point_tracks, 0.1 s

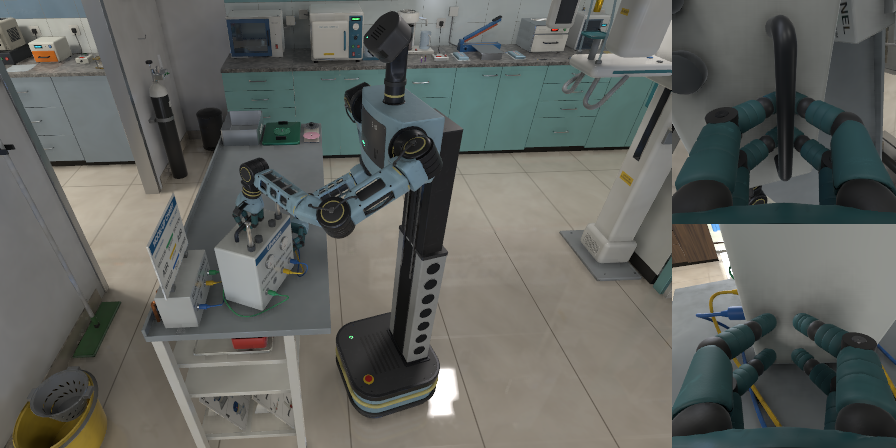R -185 82 1576, -36 75 -56, -93 -21 31, 13, tips 19 -14 131, 19 15 131, -19 15 131, -19 -15 131. L -293 1 1371, -24 71 66, -90 -42 13, 0, tips 19 5 128, 19 -3 129, -19 -3 129, -19 5 130. Base. Camera 1928, -1 -80 -60
0: (299.2, 221.2, 1.643)
1: (290.3, 245.6, 1.571)
2: (282.5, 243.6, 1.581)
3: (0.019, -0.014, 0.131)
4: (0.019, 0.015, 0.131)
5: (-0.019, 0.015, 0.131)
6: (-0.019, -0.015, 0.131)
10: (250.1, 195.7, 1.292)
11: (243.7, 222.0, 1.372)
12: (248.9, 224.5, 1.369)
13: (0.019, 0.005, 0.128)
14: (0.019, -0.003, 0.129)
15: (-0.019, -0.003, 0.129)
16: (-0.019, 0.005, 0.130)
base: (0.000, 0.000, 0.000)

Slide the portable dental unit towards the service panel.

0: (299.9, 220.9, 1.642)
1: (291.5, 245.6, 1.569)
2: (282.5, 243.2, 1.581)
3: (0.019, -0.019, 0.132)
4: (0.019, 0.016, 0.131)
6: (-0.019, -0.016, 0.131)
10: (251.2, 195.4, 1.290)
11: (244.8, 221.7, 1.370)
12: (250.1, 224.3, 1.368)
13: (0.019, -0.019, 0.113)
14: (0.019, 0.032, 0.098)
15: (-0.019, 0.032, 0.098)
16: (-0.019, -0.032, 0.098)
